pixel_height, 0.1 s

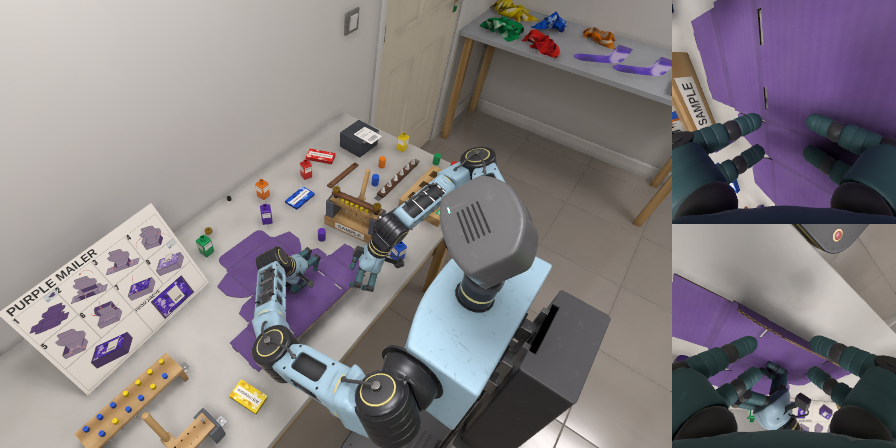R 82 1024 690, -35 93 -6, -5 -9 -100, 47, tips 19 -32 116, 19 32 115, -19 32 116, -19 -32 116. L -64 1102 764, 39 82 41, -56 57 -60, 39, tips 18 27 112, 19 -27 112, -19 -27 112, -19 27 112. Base. Camera 1117, 2 75 66, 100 -2 0

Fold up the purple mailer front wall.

R364281091467521498501t500500500i500500500m500500500r500500500 L307273008501500499504t500507503i500500500m500500500r500506503
